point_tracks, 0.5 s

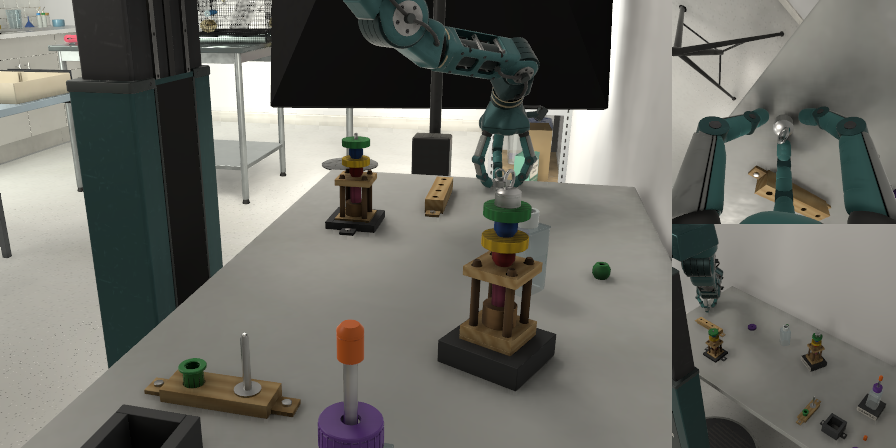R 324 -91 1331, 1 95 32, -6 32 -95, 41, tips 0 -29 153, 25 14 152, -25 14 152. Base. Camera 372, -1 -94 -33
0: (503.6, 116.4, 1.293)
1: (496.8, 173.2, 1.360)
2: (502.1, 181.1, 1.302)
3: (0.000, -0.029, 0.153)
4: (0.025, 0.014, 0.152)
5: (-0.025, 0.014, 0.152)
base: (0.000, 0.000, 0.000)

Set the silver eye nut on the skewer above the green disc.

0: (503.6, 116.9, 1.293)
1: (497.5, 174.7, 1.353)
2: (501.3, 180.6, 1.310)
3: (0.000, -0.018, 0.153)
4: (0.018, 0.011, 0.152)
5: (-0.018, 0.011, 0.152)
